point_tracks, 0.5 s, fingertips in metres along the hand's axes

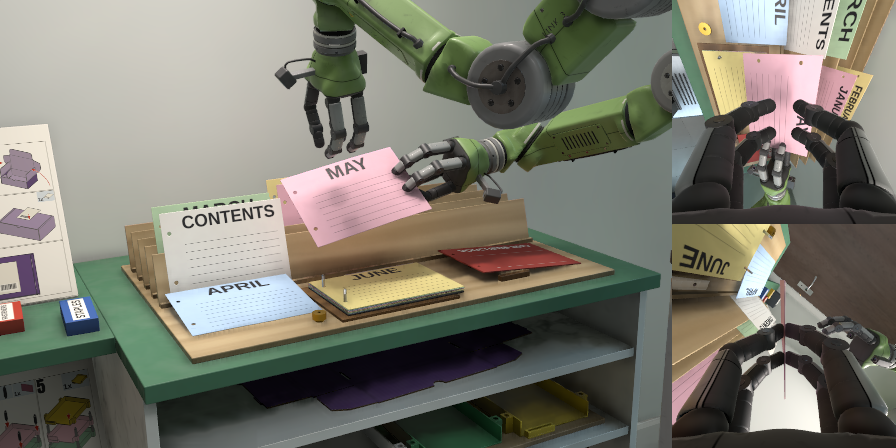R 110 -70 1298, -89 27 -38, 15 -60 -79, 0, tips 18 -4 146, 18 6 146, -18 5 145, -18 -5 145. L -1 -123 1212, 1 82 58, -46 -51 73, 18, tips 18 17 147, 18 -17 146, -18 -17 146, -18 17 147. Base. Camera 1257, -3 -97 -25
0: (465.1, 161.5, 1.344)
1: (402.1, 183.5, 1.306)
2: (404.8, 175.5, 1.291)
3 thumb: (0.018, -0.004, 0.146)
4 index: (0.018, 0.006, 0.146)
5 middle: (-0.018, 0.005, 0.145)
6 ring: (-0.018, -0.005, 0.145)
10: (334.0, 66.5, 1.143)
11: (328.6, 135.4, 1.226)
12: (340.4, 146.4, 1.198)
13 thumb: (0.018, 0.017, 0.147)
14 index: (0.018, -0.017, 0.146)
15 middle: (-0.018, -0.017, 0.146)
16 ring: (-0.018, 0.017, 0.147)
base: (0.000, 0.000, 0.000)

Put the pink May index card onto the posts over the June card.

0: (481.3, 181.7, 1.336)
1: (419.4, 205.6, 1.297)
2: (419.9, 194.7, 1.286)
3 thumb: (0.018, 0.028, 0.122)
4 index: (0.018, -0.038, 0.110)
5 middle: (-0.018, -0.036, 0.111)
6 ring: (-0.018, 0.035, 0.112)
10: (334.1, 66.5, 1.143)
11: (328.8, 135.6, 1.225)
12: (340.6, 146.5, 1.198)
